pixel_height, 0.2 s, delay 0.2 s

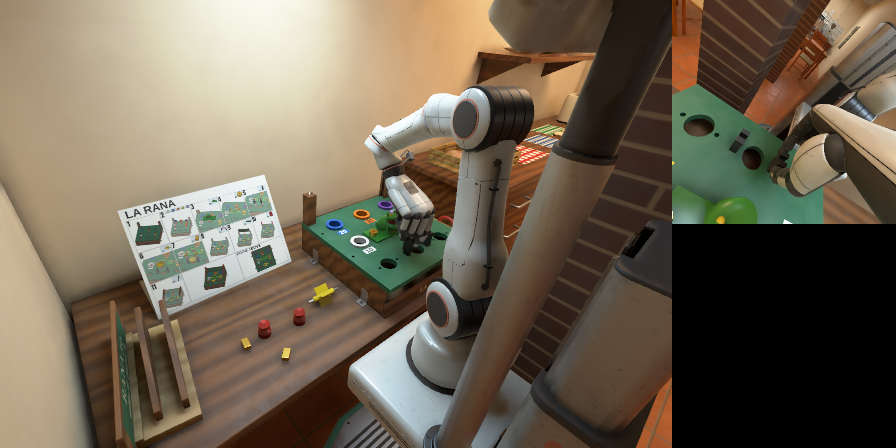R 247 542 821, 0 100 -2, 62 -2 -79, 10, tips 23 44 176, 23 87 178, 9 64 90, -15 61 80, -31 60 72. Base. Camera 705, 3 52 85, 100 -5 0

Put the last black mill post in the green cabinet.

R408239163500500500490t502521494i503478493m500500500r500500500l501500500 B500500500
